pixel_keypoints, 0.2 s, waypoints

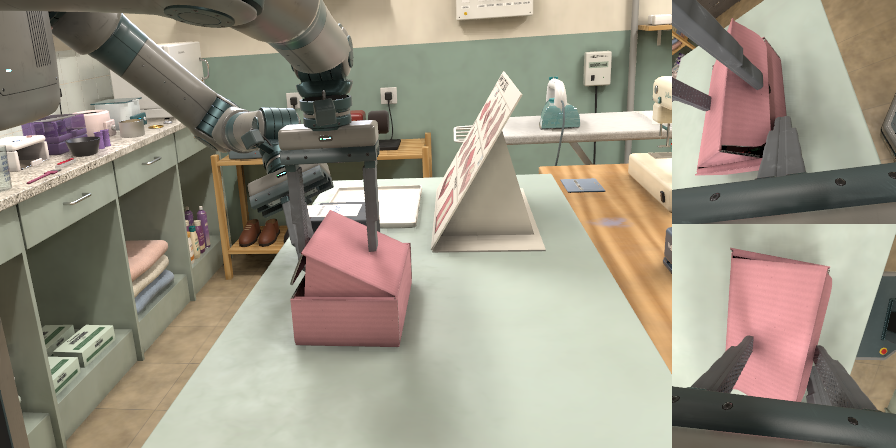R 3 26 970, 8 95 29, -99 3 17, 87. L -42 58 1048, 22 85 -48, -89 38 26, 0. Base. Camera 406, -7 -95 -29

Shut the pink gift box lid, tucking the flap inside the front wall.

R501402499538526500475528497 L456459500 B500500500
